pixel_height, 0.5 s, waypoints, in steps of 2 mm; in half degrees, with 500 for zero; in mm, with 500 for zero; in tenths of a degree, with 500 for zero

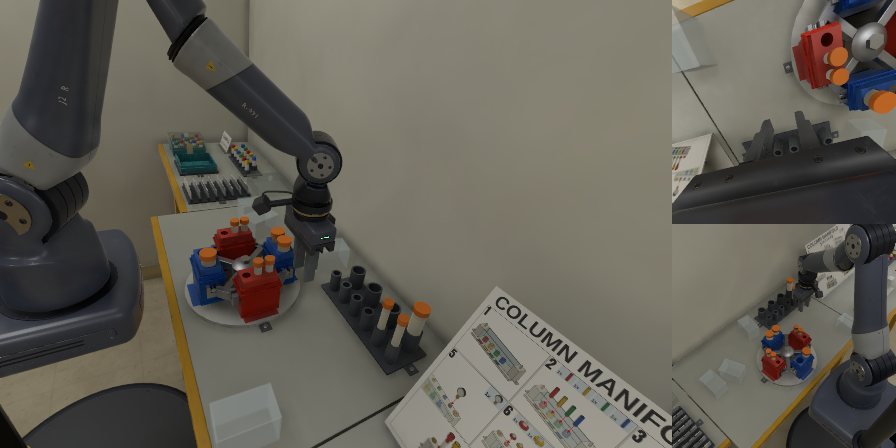R -4 394 498, 0 100 0, -51 0 86, 33. Base. Camera 1363, 7 50 86, 99 -15 0

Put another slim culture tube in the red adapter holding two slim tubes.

R405308474500500500500 B500500500
